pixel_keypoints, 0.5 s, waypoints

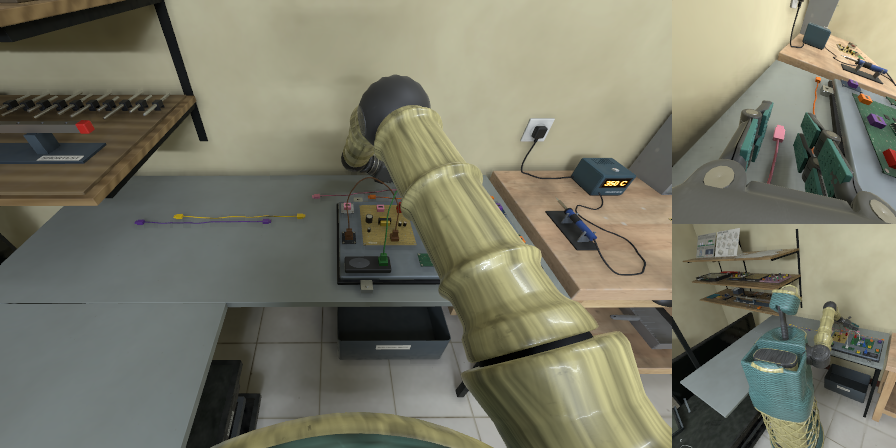R 267 -160 1047, 90 24 37, 13 67 -73, 40. Base. Head -12 42. Camera 1494, 0 -74 -67

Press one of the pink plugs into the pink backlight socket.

R549423514575433507578443519 B500500500
